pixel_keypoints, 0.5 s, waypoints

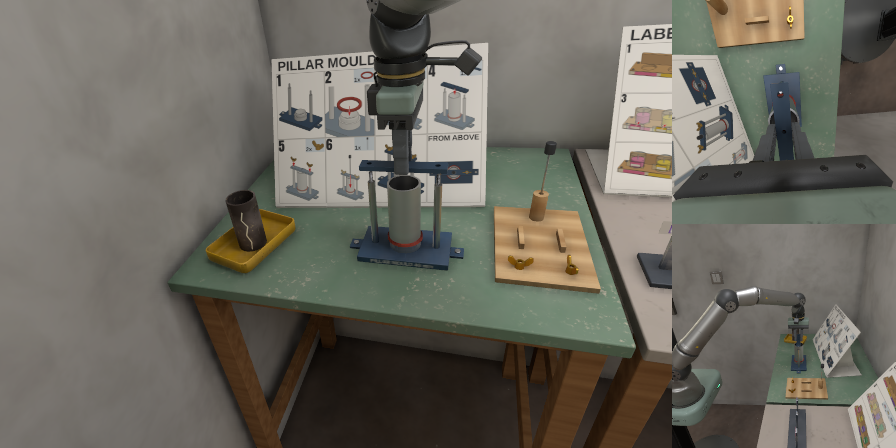R 101 -94 628, 11 82 56, -28 57 -77, 22. Camera 460, -11 -82 -57

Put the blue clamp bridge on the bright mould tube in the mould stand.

R565305517568417502565426529
